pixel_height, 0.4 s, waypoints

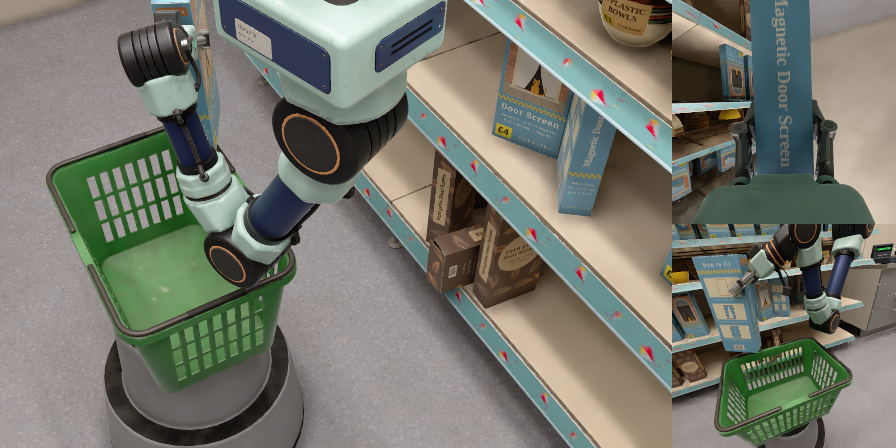R -239 773 1102, -2 51 86, -100 0 -3, 53. Base. Camera 1525, 0 73 68, 100 1 0

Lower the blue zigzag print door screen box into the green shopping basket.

R137080731503493500491 B500500500
